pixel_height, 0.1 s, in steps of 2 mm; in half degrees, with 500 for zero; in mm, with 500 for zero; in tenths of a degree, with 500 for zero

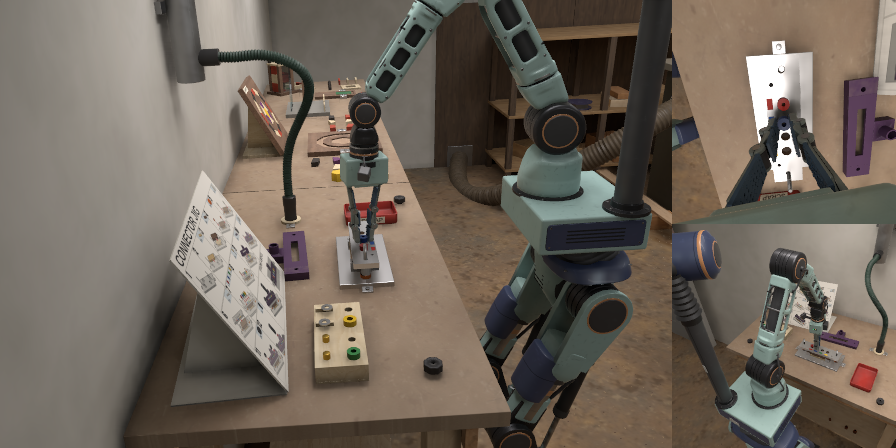R 34 558 1221, -4 100 -1, -97 -4 -23, 18. Base. Camera 1503, -2 40 92, 100 5 0

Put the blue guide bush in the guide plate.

R361232471502500496490 B500500500
